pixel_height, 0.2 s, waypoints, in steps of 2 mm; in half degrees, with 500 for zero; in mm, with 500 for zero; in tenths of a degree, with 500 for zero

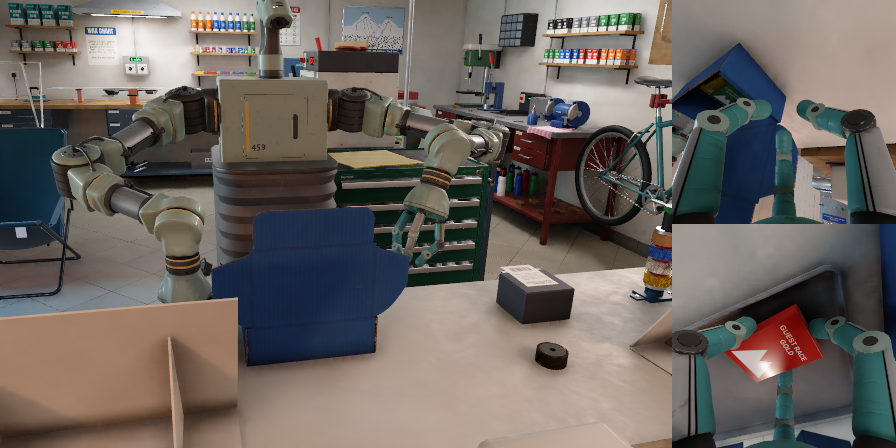R -265 522 883, 0 100 0, 75 0 -66, 60, tips 0 -39 146, 30 17 146, -34 21 146. L 159 390 1016, -30 90 -30, 92 36 13, 30, tips 0 23 147, 20 -12 146, -20 -12 147. Base. Camera 1393, 1 30 95, 100 -2 0

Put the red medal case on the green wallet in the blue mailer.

R188320459500500500485t500512497i489494497m514487495 L409255502500500500499i500500500m500500500 B500500500
